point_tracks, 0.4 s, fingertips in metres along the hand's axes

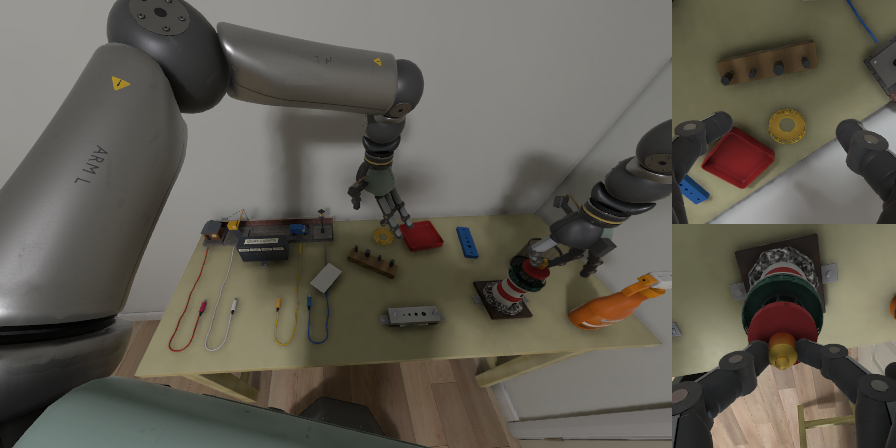R 491 90 527, 0 69 72, 100 5 -5, 13, tips 0 -17 144, 23 77 145, 0 13 146, -23 79 145. L 90 -30 586, 0 69 73, -73 -50 47, 70, tips 0 45 145, 23 -101 131, 0 -43 147, -23 -101 130. Base. Head 10 46. Camera 641, 0 -69 -72
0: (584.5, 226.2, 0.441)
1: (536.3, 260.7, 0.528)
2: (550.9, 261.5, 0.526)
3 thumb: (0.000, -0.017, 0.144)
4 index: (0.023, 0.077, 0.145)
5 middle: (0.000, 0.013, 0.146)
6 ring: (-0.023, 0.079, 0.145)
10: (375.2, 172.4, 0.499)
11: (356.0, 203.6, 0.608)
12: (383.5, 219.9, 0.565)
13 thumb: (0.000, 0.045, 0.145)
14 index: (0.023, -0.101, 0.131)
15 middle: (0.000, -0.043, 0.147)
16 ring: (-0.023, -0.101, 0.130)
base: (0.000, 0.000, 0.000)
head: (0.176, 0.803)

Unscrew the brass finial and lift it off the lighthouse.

0: (585.2, 225.9, 0.440)
1: (538.7, 263.1, 0.522)
2: (549.2, 258.5, 0.531)
3 thumb: (0.000, -0.018, 0.144)
5 middle: (0.000, 0.014, 0.146)
6 ring: (-0.023, 0.078, 0.145)
10: (375.3, 172.2, 0.499)
11: (356.1, 203.4, 0.607)
12: (383.6, 219.7, 0.565)
14 index: (0.023, -0.103, 0.129)
16 ring: (-0.023, -0.103, 0.129)
head: (0.174, 0.802)
